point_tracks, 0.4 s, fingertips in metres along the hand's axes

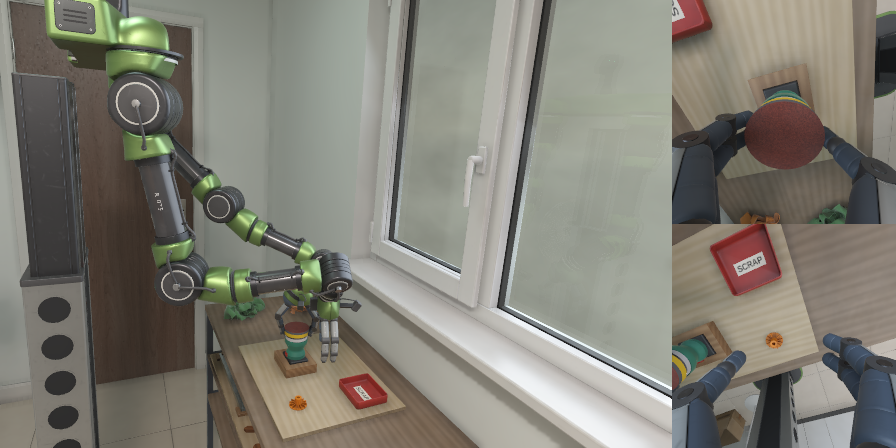R -27 316 1118, -6 97 21, 17 22 -96, 84, tips 0 -51 145, 12 50 147, -12 50 147. L -122 330 1346, -5 97 23, -99 -3 -10, 67, tips 0 44 145, 12 -40 146, -12 -40 146. Base. Camera 1526, 6 -97 -22
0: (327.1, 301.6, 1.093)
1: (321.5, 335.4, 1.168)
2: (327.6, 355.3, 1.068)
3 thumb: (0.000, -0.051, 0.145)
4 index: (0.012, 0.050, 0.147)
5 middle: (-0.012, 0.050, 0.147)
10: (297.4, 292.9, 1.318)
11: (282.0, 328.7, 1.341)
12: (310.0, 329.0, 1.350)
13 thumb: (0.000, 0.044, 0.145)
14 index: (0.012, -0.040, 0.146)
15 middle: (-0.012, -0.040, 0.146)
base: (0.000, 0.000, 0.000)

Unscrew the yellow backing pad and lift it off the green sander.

0: (327.0, 301.5, 1.093)
1: (321.4, 335.4, 1.168)
2: (327.4, 355.2, 1.068)
3 thumb: (0.000, -0.052, 0.145)
4 index: (0.012, 0.050, 0.146)
5 middle: (-0.012, 0.050, 0.146)
10: (297.2, 292.4, 1.319)
11: (290.2, 333.4, 1.313)
12: (300.9, 324.0, 1.378)
13 thumb: (0.000, 0.025, 0.142)
14 index: (0.012, -0.027, 0.144)
15 middle: (-0.012, -0.027, 0.144)
